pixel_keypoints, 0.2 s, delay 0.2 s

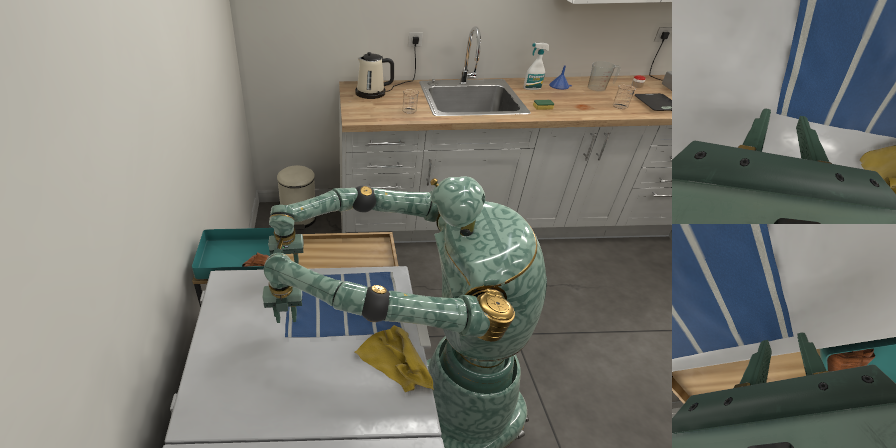R -160 144 1629, 5 79 61, -100 6 0, 38. L -152 286 1445, 4 78 62, 100 -5 0, 38. Base. Camera 1238, -1 -79 -61

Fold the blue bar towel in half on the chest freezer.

R450537518461575517446576517 L447614521461652520442654520 B500500500
